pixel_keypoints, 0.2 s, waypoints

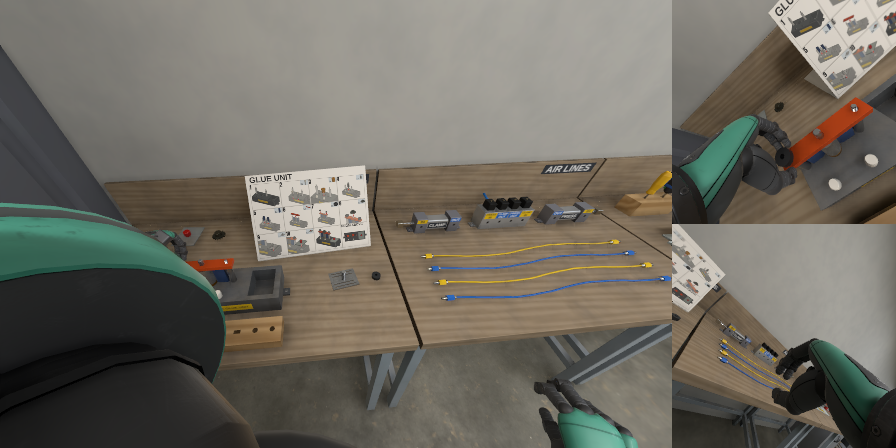R 345 294 401, 31 13 94, 11 -99 10, 19, tips 15 30 124, 24 64 125, 6 64 125, -10 40 66, -22 39 59. L -437 106 667, 0 78 63, 2 63 -78, 31, tips 15 -25 124, 24 -70 125, 6 -71 125, -10 -40 61, -21 -39 55. Base. Head 34 40. Camera 669, 0 -77 -64

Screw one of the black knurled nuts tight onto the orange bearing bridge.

R758848503707787502708744503r500500500l500500500 L320506499340563509340547493t500500500i500501500m500501500r500500501l500500501 B500500500 E500500
